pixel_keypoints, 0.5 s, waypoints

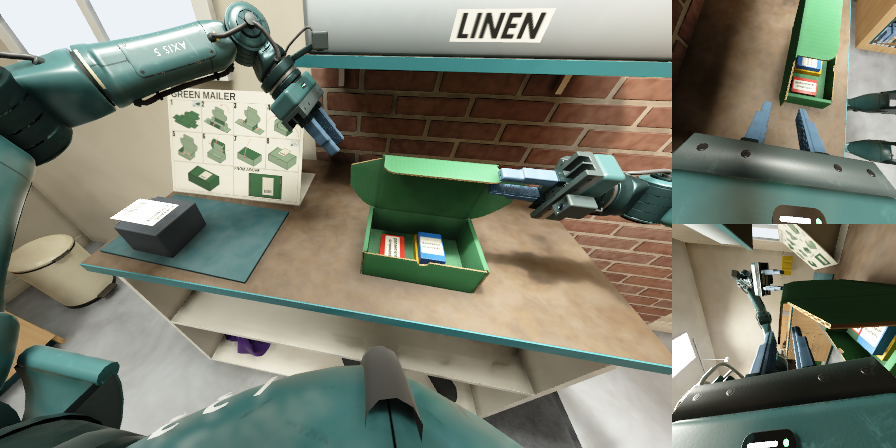R 275 -69 371, -98 -15 15, 5 51 86, 23. L -3 -160 439, 64 61 47, -21 73 -66, 36. Base. Head 10 42. Camera 406, 0 -74 -67

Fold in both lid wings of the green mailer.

R781445464709410442683450483 L452296500
